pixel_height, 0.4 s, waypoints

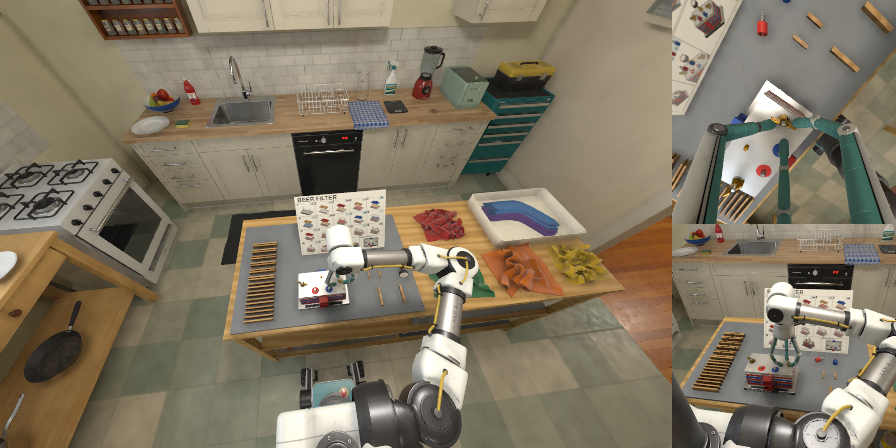R 9 859 368, 0 100 -1, 21 -1 -98, 29, tips 0 -20 199, 19 10 199, -18 10 199. Base. Camera 1001, 0 80 61, 100 0 0

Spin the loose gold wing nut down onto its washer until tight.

R337277142500595500503t500498501i500501501m500500500 B500500500
